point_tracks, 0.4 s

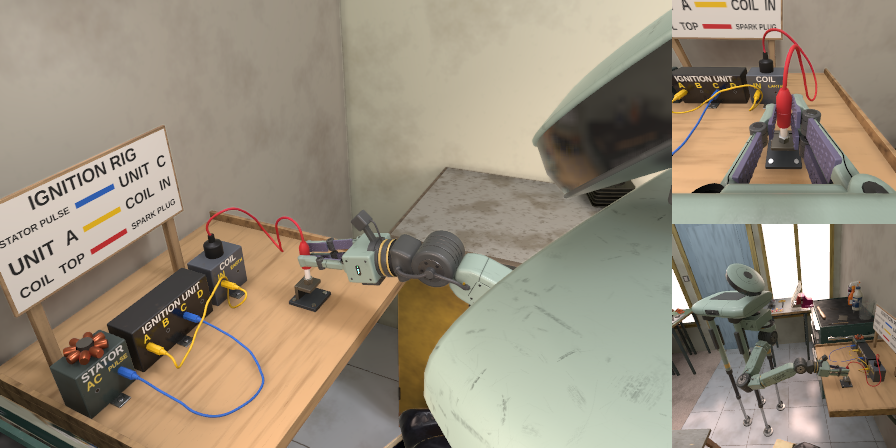R -44 59 1011, -84 2 55, 48 -46 75, 18. Camera 648, -6 -87 -49
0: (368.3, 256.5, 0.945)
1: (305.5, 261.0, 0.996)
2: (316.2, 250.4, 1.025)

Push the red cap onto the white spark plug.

0: (368.3, 264.8, 0.954)
1: (308.9, 267.3, 1.013)
2: (314.6, 261.6, 1.028)
